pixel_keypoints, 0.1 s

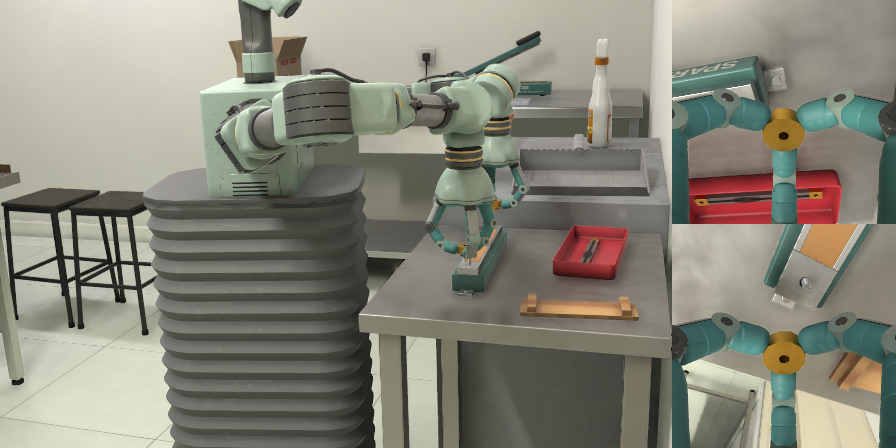R 213 50 1356, 5 96 27, 91 6 -42, 21, tips 0 -19 132, 17 9 132, -16 9 132. L 319 -32 1643, 5 96 26, 0 -26 96, 21, tips 0 18 132, 16 -9 132, -16 -9 131. Base. Camera 483, -5 -96 -26

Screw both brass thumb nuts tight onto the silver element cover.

R631435524624540518639538529t500505497i493496496m507496496 L655395479651483475658487484t500493496i490505494m509505494 B500500500
